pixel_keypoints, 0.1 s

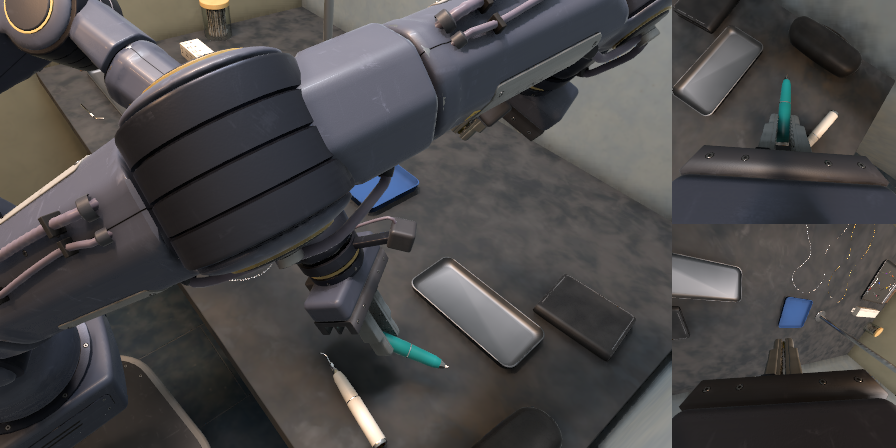R 153 -116 564, -23 26 94, -77 -64 -1, 3. L 58 135 570, 46 75 48, -35 65 -67, 17. Camera 561, 5 -71 -71

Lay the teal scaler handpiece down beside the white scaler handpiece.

R689266501633359501621344501 L500593549543701554547681534
